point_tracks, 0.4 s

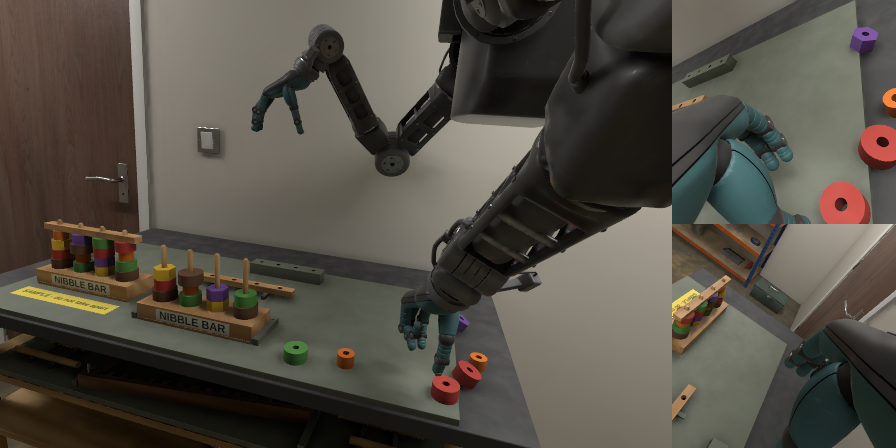R -142 -234 925, -7 97 23, -96 -13 24, 96, tips 15 -12 123, 21 106 124, 4 106 125, -13 107 122. L 142 202 593, -6 97 23, 26 24 -94, 52, tips 15 -14 124, 24 -80 125, 6 -80 125, -10 -40 67. Base. Camera 400, 7 -97 -23
0: (278.5, 74.4, 0.897)
1: (298.9, 128.4, 0.911)
2: (254.8, 125.1, 0.939)
3: (0.015, -0.012, 0.123)
4: (0.021, 0.106, 0.124)
5: (0.004, 0.106, 0.125)
6: (-0.013, 0.107, 0.122)
10: (435.7, 280.2, 0.566)
11: (437.8, 365.7, 0.560)
12: (415.6, 340.1, 0.627)
13: (0.015, -0.014, 0.124)
14: (0.024, -0.080, 0.125)
15: (0.006, -0.080, 0.125)
16: (-0.010, -0.040, 0.067)
base: (0.000, 0.000, 0.000)

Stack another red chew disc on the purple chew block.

10: (455.2, 291.9, 0.558)
11: (457.5, 378.8, 0.552)
12: (432.8, 351.3, 0.620)
